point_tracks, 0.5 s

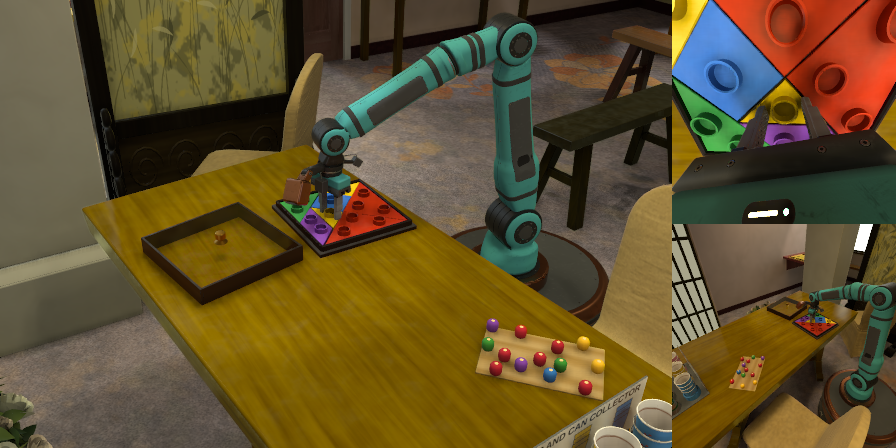R -15 -35 2021, 0 86 51, 70 37 -62, 46. Base. Camera 1041, 0 -86 -51
0: (329.5, 171.6, 1.960)
1: (321.3, 206.1, 2.042)
2: (337.8, 214.6, 2.001)
base: (0.000, 0.000, 0.000)

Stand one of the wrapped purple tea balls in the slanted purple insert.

0: (329.8, 164.8, 1.949)
1: (321.6, 199.7, 2.031)
2: (338.1, 208.2, 1.990)
